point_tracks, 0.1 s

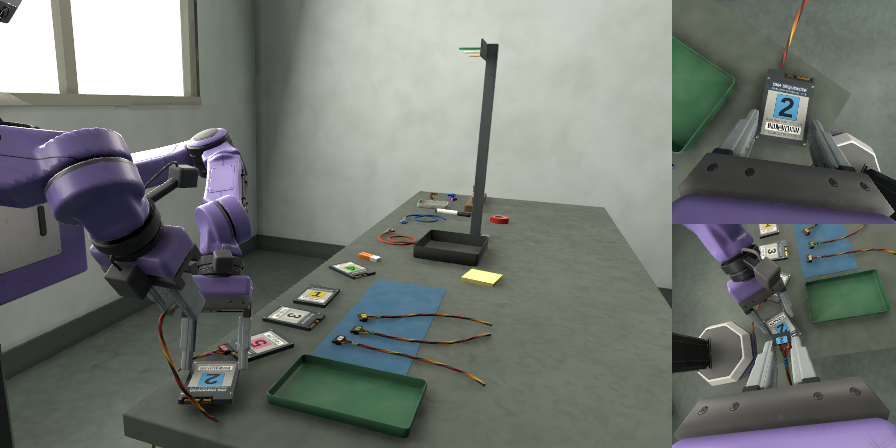R -185 95 617, 18 66 73, 94 11 -32, 23. L -175 200 744, 1 96 -28, -100 -1 -7, 69. Camera 409, 3 -97 -24
0: (135.1, 238.7, 0.529)
1: (166.4, 299.1, 0.623)
2: (196.4, 304.7, 0.610)
10: (218.9, 278.8, 0.777)
11: (183.2, 360.7, 0.741)
12: (245.1, 360.4, 0.747)

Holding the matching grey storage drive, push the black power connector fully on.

0: (135.1, 238.4, 0.529)
1: (174.3, 300.4, 0.620)
2: (188.3, 303.0, 0.614)
10: (236.2, 247.8, 0.796)
11: (202.9, 325.3, 0.763)
12: (255.8, 327.0, 0.762)
